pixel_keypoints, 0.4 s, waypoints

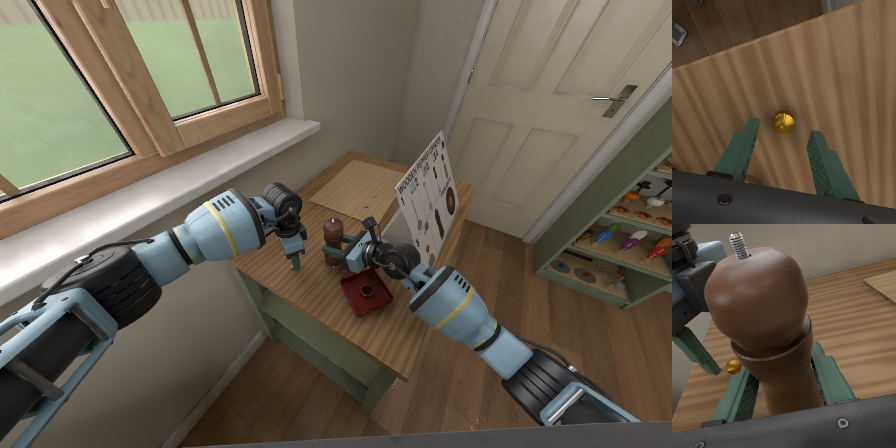R -11 56 643, -77 -13 62, 58 -56 59, 46. L -124 101 647, -1 73 69, -44 -62 65, 47. Base. Camera 566, 0 -72 -69

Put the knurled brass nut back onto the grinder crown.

R531541500489537505501519496 L453518530455549519460569534 B500500500
